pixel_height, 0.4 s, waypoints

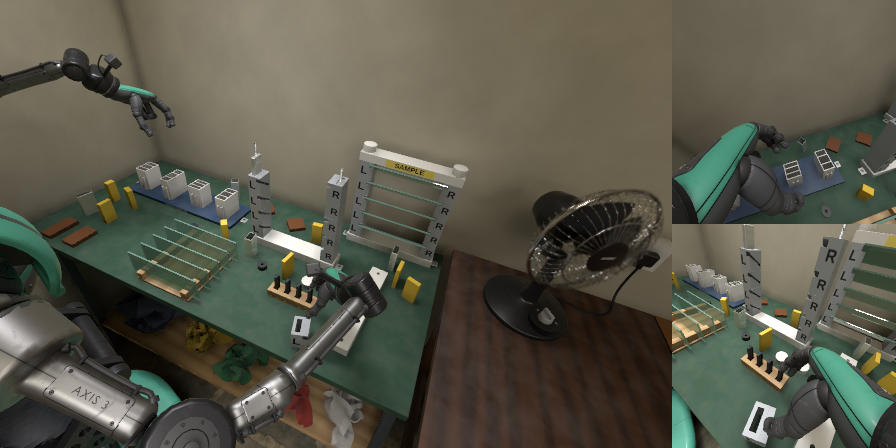R 8 607 479, -46 89 5, 11 1 99, 69, tips 15 5 124, 23 88 126, 6 89 125, -10 40 66, -22 39 59. L -478 402 904, 42 89 -15, -34 0 -94, 65, tips 15 -6 124, 24 -86 125, 6 -87 125, -10 -41 66, -22 -39 59. Base. Camera 721, 6 62 78, 99 -10 0

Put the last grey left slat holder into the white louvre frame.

R318314097500496501499t500500500i500500500m500501500r500500499l500500500 L159126319500500500501t500500500i500499500m500499500r500500500l501500500 B500500500
